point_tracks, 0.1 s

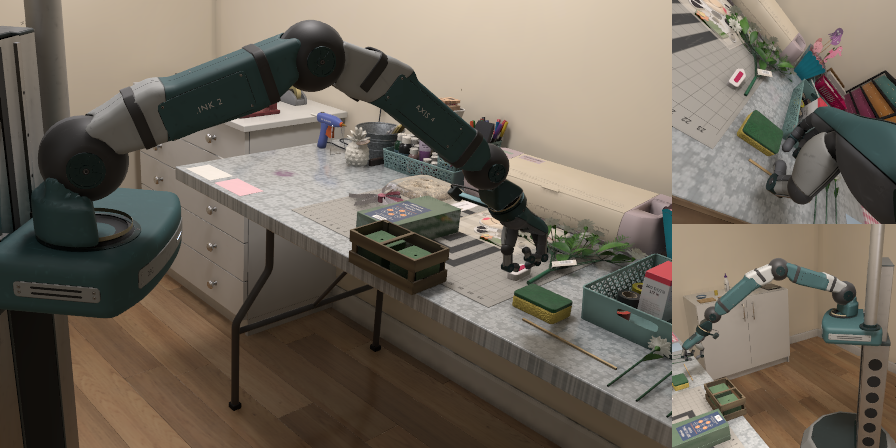R 337 87 1337, 0 97 26, 87 -13 47, 7, tips 17 30 106, 18 62 107, 6 43 74. Camera 655, 5 -93 -37
0: (526.5, 206.9, 1.305)
1: (516.3, 272.8, 1.330)
2: (527.8, 270.4, 1.343)
3: (0.017, 0.030, 0.106)
4: (0.018, 0.062, 0.107)
5: (0.006, 0.043, 0.074)

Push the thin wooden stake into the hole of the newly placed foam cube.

0: (548.5, 226.2, 1.285)
1: (538.3, 292.9, 1.309)
2: (549.6, 290.5, 1.321)
3: (0.017, 0.030, 0.105)
4: (0.018, 0.060, 0.106)
5: (0.006, 0.043, 0.073)
